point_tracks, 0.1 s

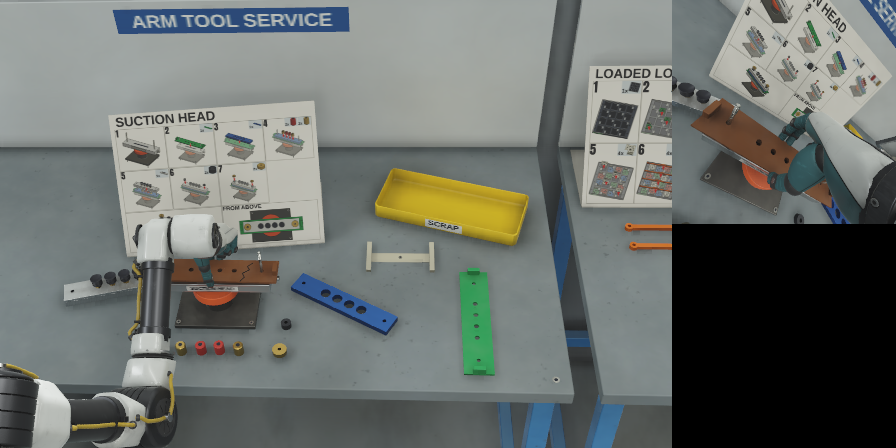R -237 84 1742, 5 71 70, 5 -71 71, 51, tips 15 13 124, 24 78 126, 6 78 126, -10 41 57, -22 41 51. Base. Camera 1379, -5 -71 -70
0: (202.1, 222.7, 1.657)
1: (208.9, 280.6, 1.717)
2: (214.4, 253.4, 1.767)
3: (0.015, 0.013, 0.124)
4: (0.024, 0.078, 0.126)
5: (0.006, 0.078, 0.126)
6: (-0.010, 0.041, 0.057)
7: (-0.022, 0.041, 0.051)
base: (0.000, 0.000, 0.000)

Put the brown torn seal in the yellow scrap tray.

0: (202.2, 221.5, 1.655)
1: (209.5, 276.7, 1.720)
2: (213.8, 255.1, 1.760)
3: (0.016, 0.032, 0.122)
4: (0.023, 0.069, 0.124)
5: (0.006, 0.068, 0.123)
6: (-0.010, 0.043, 0.056)
7: (-0.021, 0.042, 0.051)
